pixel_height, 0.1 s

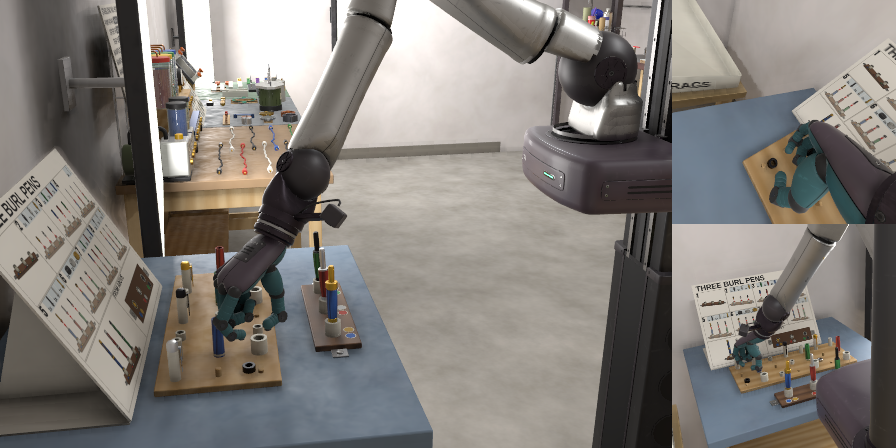R -119 455 868, 5 100 -4, -78 1 -63, 16, tips 17 25 107, 17 69 108, 7 44 74, -10 40 66, -22 39 59. Base. Camera 514, 0 32 95, 100 1 0

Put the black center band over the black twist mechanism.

R247357029499492500501t500500500i501500500m500500500r500500499l500500500 B500500500
